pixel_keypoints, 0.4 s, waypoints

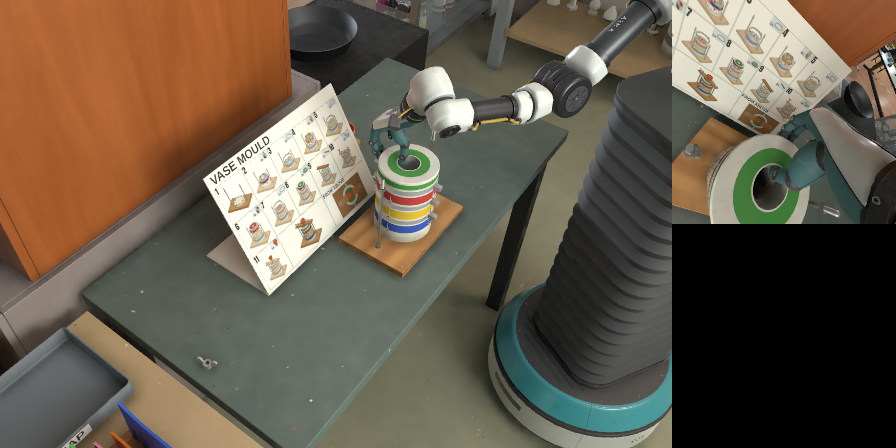R 124 -151 1462, 12 74 67, -75 -37 55, 38, tips 15 20 124, 24 73 125, 7 73 125, -10 43 56, -22 42 51. Base. Camera 1148, 0 -69 -72

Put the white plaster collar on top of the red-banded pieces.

R550331502565406500543393503t500498500i500502500m500502500r500499500l501499501 B500500500
